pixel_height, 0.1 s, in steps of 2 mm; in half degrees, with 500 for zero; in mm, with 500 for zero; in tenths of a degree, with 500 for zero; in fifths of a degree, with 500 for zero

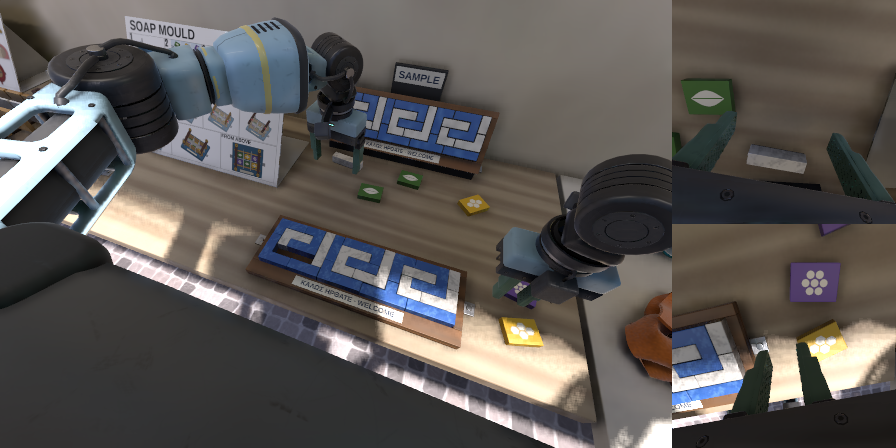R 271 396 168, 1 100 1, 94 0 -35, 25. L 2 404 490, 1 100 2, -87 0 49, 90. Base. Head 21 53. Camera 1332, 0 80 61, 100 0 0

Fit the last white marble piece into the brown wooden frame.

R510290467499500500500 L336159462499500500500 B538499500 E500500
